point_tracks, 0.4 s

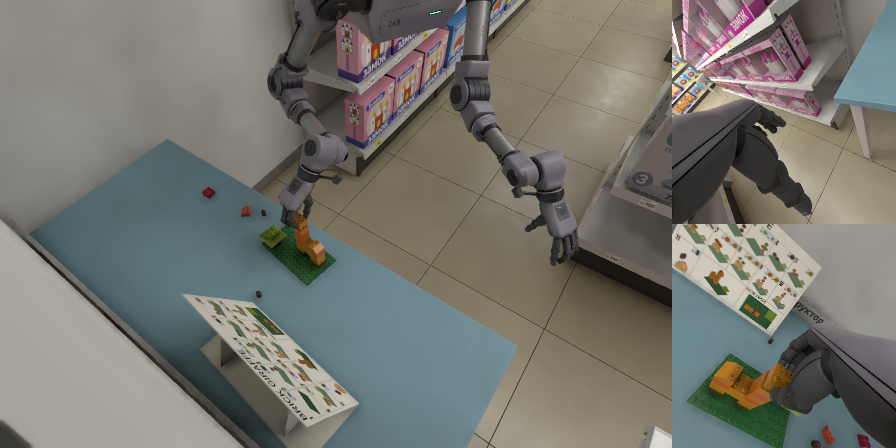R -106 -11 1223, 2 63 78, -71 55 -43, 26, tips 15 26 124, 22 66 125, 5 67 125, -12 43 56, -28 40 51. L 565 56 1146, 4 61 79, -39 -72 58, 96, tips 15 12 123, 26 -105 124, 5 -106 125, -16 -106 122, -40 -102 103. Base. Camera 1121, -4 -61 -79
0: (294.9, 191.0, 1.130)
1: (304.4, 215.0, 1.233)
2: (292.7, 223.5, 1.213)
3: (0.015, 0.026, 0.124)
4: (0.022, 0.066, 0.125)
5: (0.005, 0.067, 0.125)
6: (-0.012, 0.043, 0.056)
7: (-0.028, 0.040, 0.051)
10: (558.3, 215.7, 1.052)
11: (527.6, 228.0, 1.180)
12: (556.3, 259.5, 1.113)
13: (0.015, 0.012, 0.123)
14: (0.026, -0.105, 0.124)
15: (0.005, -0.106, 0.125)
16: (-0.016, -0.106, 0.122)
17: (-0.040, -0.102, 0.103)
base: (0.000, 0.000, 0.000)

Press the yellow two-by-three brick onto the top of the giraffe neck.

0: (295.0, 192.0, 1.133)
1: (302.6, 217.2, 1.233)
2: (294.7, 223.0, 1.220)
3: (0.019, 0.056, 0.113)
4: (0.021, 0.052, 0.120)
5: (0.005, 0.052, 0.119)
6: (-0.012, 0.042, 0.056)
7: (-0.027, 0.040, 0.051)
10: (558.4, 215.8, 1.052)
11: (527.7, 228.0, 1.180)
12: (556.4, 259.6, 1.113)
